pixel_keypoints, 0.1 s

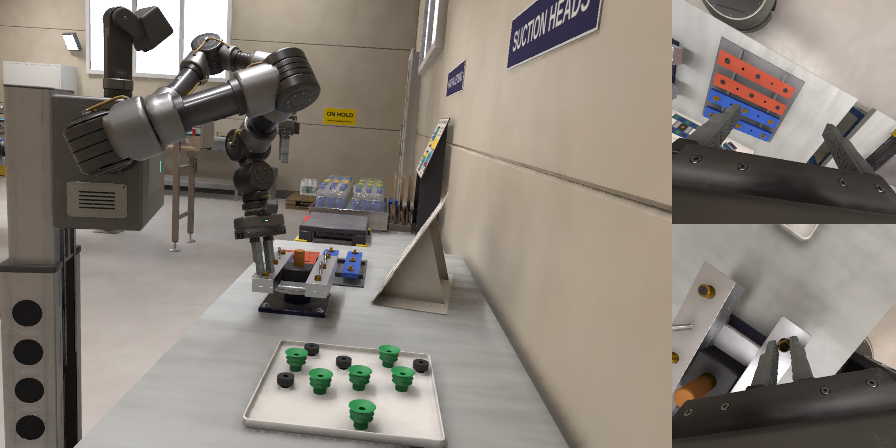R -161 101 1310, 13 99 -4, -74 7 -67, 17. L -167 -210 1819, -7 98 18, -16 -18 97, 110. Base. Camera 450, 7 -98 -18

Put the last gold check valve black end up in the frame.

R422487500437563503420567497 L449343500 B500500500
